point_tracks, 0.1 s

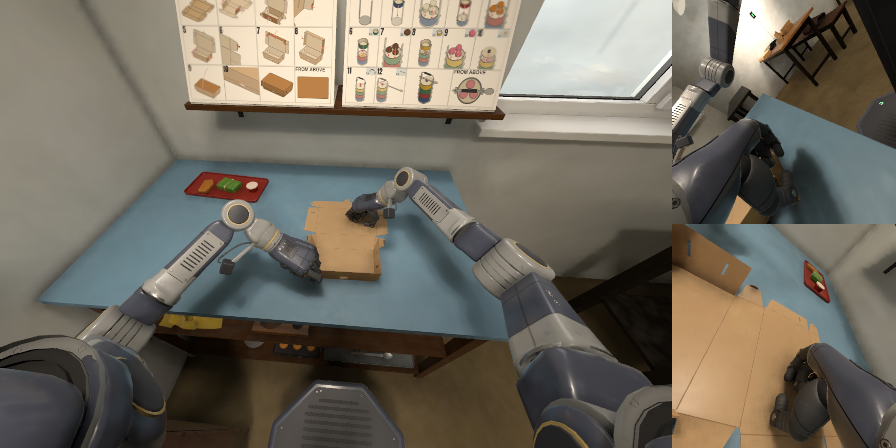R 86 2 775, -2 66 75, -93 -29 24, 9, tips 18 29 106, 18 64 107, 6 43 75, -10 41 66, -21 39 59. L -72 143 590, 25 62 74, -88 -18 44, 10, tips 17 -29 106, 18 -65 108, 6 -43 75, -10 -40 66, -21 -39 60. Base. Head 4 48. Camera 573, 0 -67 -74
0: (363.8, 197.5, 0.685)
1: (364.0, 224.7, 0.771)
2: (355.9, 222.2, 0.778)
3: (0.018, 0.029, 0.106)
4: (0.018, 0.064, 0.107)
5: (0.006, 0.043, 0.075)
6: (-0.010, 0.041, 0.066)
7: (-0.021, 0.039, 0.059)
10: (289.4, 253.6, 0.501)
11: (303.0, 275.6, 0.597)
12: (312.4, 278.8, 0.583)
13: (0.017, -0.029, 0.106)
14: (0.018, -0.065, 0.108)
15: (0.006, -0.043, 0.075)
16: (-0.010, -0.040, 0.066)
17: (-0.021, -0.039, 0.060)
base: (0.000, 0.000, 0.000)
head: (0.071, 0.836)

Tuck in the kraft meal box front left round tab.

0: (363.7, 198.8, 0.688)
1: (364.0, 225.9, 0.774)
2: (355.8, 223.4, 0.781)
3: (0.017, 0.029, 0.108)
4: (0.017, 0.065, 0.109)
7: (-0.021, 0.039, 0.060)
10: (289.4, 253.4, 0.501)
11: (303.0, 275.4, 0.597)
12: (312.4, 278.7, 0.584)
14: (0.018, -0.065, 0.107)
16: (-0.010, -0.040, 0.065)
